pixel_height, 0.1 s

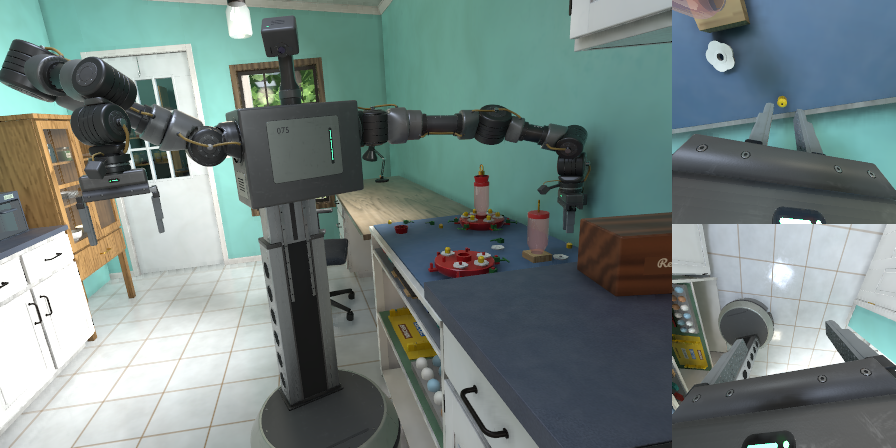R -432 171 740, 0 100 0, -90 0 -44, 110. L 722 403 1219, -1 100 -1, 29 1 96, 30. Base. Camera 481, -2 25 97, 100 10 0

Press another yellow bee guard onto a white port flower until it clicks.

R127232309 L569231063500500499500 B500500500
